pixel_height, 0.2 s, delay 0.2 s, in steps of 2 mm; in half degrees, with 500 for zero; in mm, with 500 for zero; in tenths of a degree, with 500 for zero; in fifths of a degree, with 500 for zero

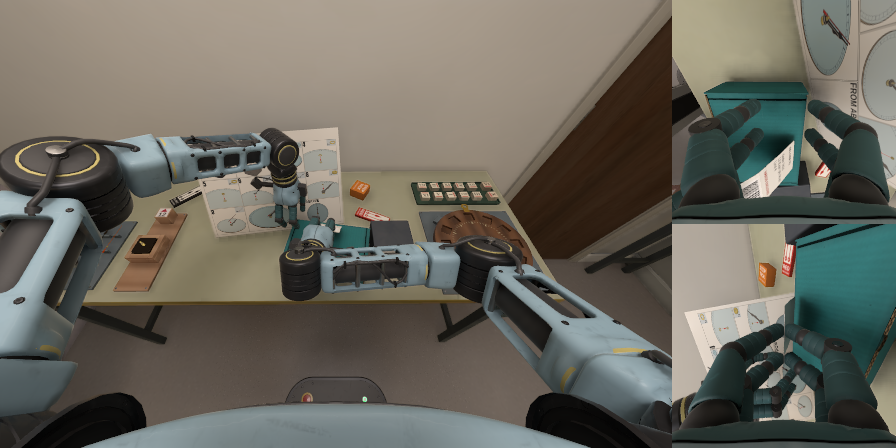R -28 473 346, 13 57 81, -9 82 -56, 0, tips 19 -7 131, 19 7 131, -19 7 130, -19 -7 131. L -122 506 424, 0 100 0, 16 0 99, 48, tips 19 32 131, 19 -32 131, -19 -32 131, -19 32 131. Base. Head 0 52. Camera 1462, 0 79 61, 100 0 0

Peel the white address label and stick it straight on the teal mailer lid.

R324233489t500502499i500497499m500498499r500502499 L293215478500500500482t500489500i500510500m500510500r500489500 B500500500 E500499
